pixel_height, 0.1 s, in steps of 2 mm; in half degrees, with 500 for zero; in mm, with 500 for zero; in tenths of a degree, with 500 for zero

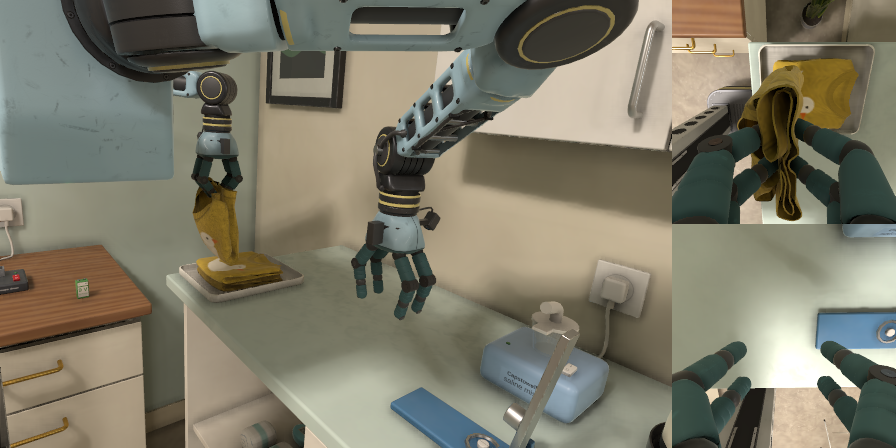R 101 266 615, 1 100 0, 63 0 -78, 64, tips 19 -40 131, 19 40 131, -19 40 131, -19 -40 131. L -247 192 941, 0 100 1, 78 -1 62, 2, tips 19 10 129, 19 -8 129, -19 -10 130, -19 8 129. Base. Camera 1288, 2 25 97, 100 -8 0

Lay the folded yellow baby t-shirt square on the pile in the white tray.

R388296511500500500501t500500500i500499501m500500500r500500500 L215194546499500500498t500490495i500518491m500519490r500482491 B500500500
